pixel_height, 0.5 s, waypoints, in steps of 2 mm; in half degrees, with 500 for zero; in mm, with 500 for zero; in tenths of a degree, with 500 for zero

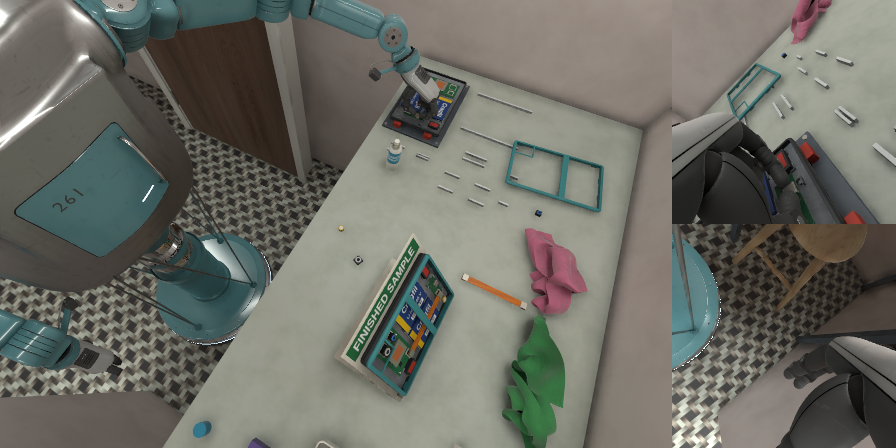R -604 831 56, -62 78 8, 72 61 -34, 96, tips 15 -12 123, 21 106 124, 4 106 125. L 212 663 650, 4 100 -2, -87 5 49, 2, tips 18 -34 106, 18 -57 108, 6 -45 63. Base. Camera 1544, -2 90 44, 100 2 0

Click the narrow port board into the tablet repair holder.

R092355357501500500500 L416118435501500500498t500495498i501504498m500500500 B500500500
